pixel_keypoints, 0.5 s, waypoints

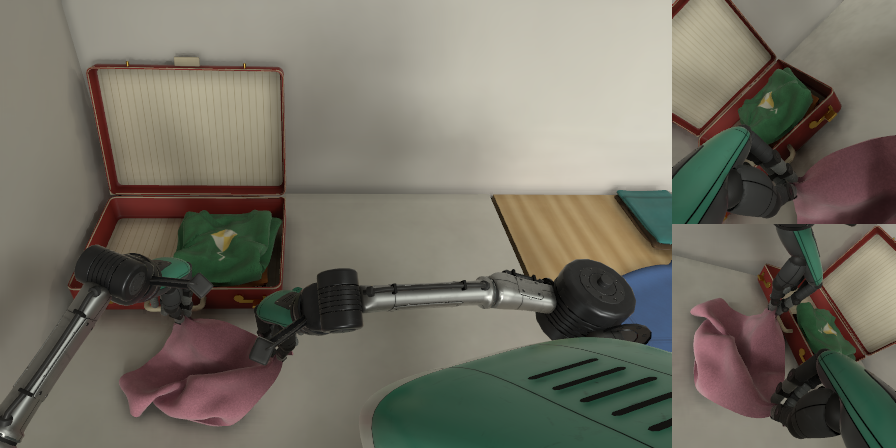R -85 191 781, -4 76 65, -67 -50 54, 0, tips 16 42 125, 22 55 126, 4 54 126, -13 47 122, -28 49 109. L -248 142 829, -3 76 65, -13 64 -76, 0, tips 14 -39 125, 22 -52 126, 6 -50 125, -13 -47 122, -28 -49 109. Base. Camera 769, 4 -76 -65

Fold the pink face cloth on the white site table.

R449558457456651461447638461t504538478i497477489m501488494r500500500l500501500 L330505450t506460478i497525488m498511494r500499500l500500500 B500500500
